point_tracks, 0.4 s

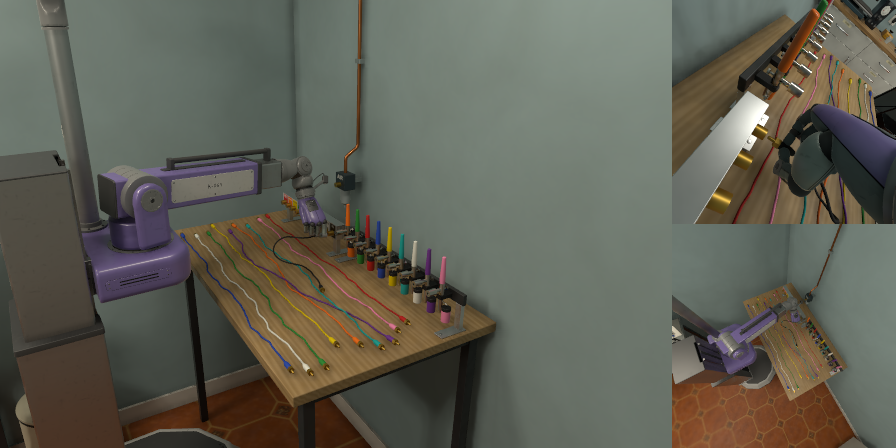R -60 42 1732, -3 82 57, 44 52 -73, 0, tips 17 40 104, 19 59 103, 7 33 70, -8 29 64, -17 31 57. Base. Camera 742, 0 -93 -36
0: (316.8, 204.9, 1.664)
1: (315.2, 234.4, 1.739)
2: (317.8, 237.7, 1.725)
3: (0.017, 0.040, 0.104)
4: (0.019, 0.059, 0.103)
5: (0.007, 0.033, 0.070)
6: (-0.008, 0.029, 0.064)
7: (-0.017, 0.031, 0.057)
base: (0.000, 0.000, 0.000)

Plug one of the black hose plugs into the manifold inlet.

0: (319.0, 204.4, 1.667)
1: (317.4, 233.8, 1.743)
2: (320.0, 237.1, 1.728)
3: (0.022, 0.064, 0.083)
4: (0.024, 0.038, 0.087)
6: (-0.009, 0.029, 0.063)
